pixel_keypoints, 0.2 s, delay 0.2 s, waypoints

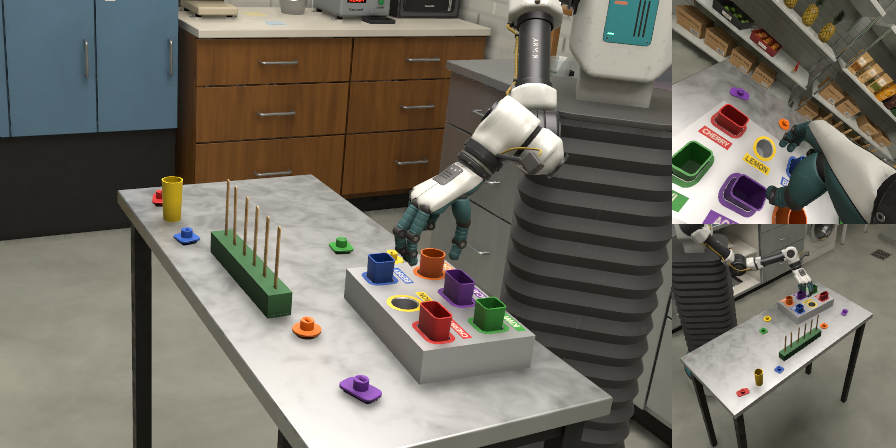R 146 45 1346, -10 93 35, -92 5 -39, 60, tips 15 9 124, 24 84 126, 6 85 125, -10 40 66, -22 39 59. Base. Camera 641, 7 -93 -36

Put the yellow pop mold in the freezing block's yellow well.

R607430500619540500571546499t500500500i500500500m500500500r500500500l501500499 B469453501
